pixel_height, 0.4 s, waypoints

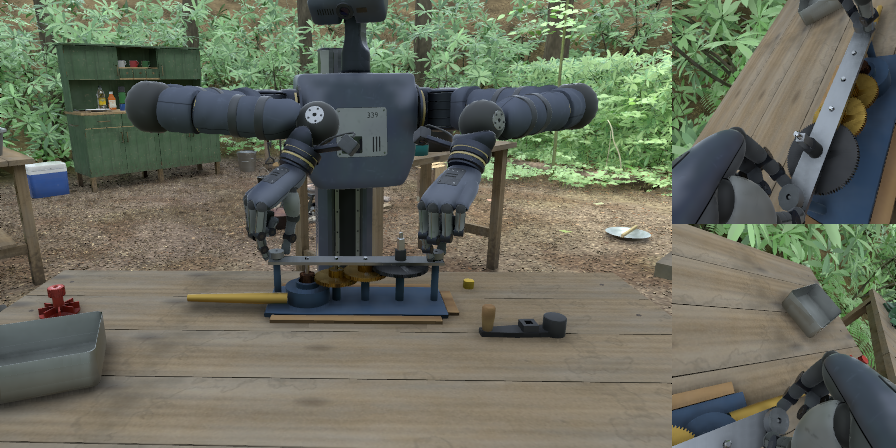R -101 263 784, 0 100 0, -76 0 -65, 11, tips 15 28 125, 15 65 126, 6 43 74, -10 40 66, -22 39 60. L 159 264 773, 0 100 1, 65 -1 76, 11, tips 15 -29 125, 15 -65 126, 7 -44 74, -10 -40 66, -21 -39 59. Base. Camera 360, 0 27 96, 100 1 0

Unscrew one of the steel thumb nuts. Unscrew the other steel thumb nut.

R275249095500500500489t501515494i502485494m500500496r500500496l501500497 L435249095500500500489t501485494i503519493m500500496r500500496l501500497 B500500500
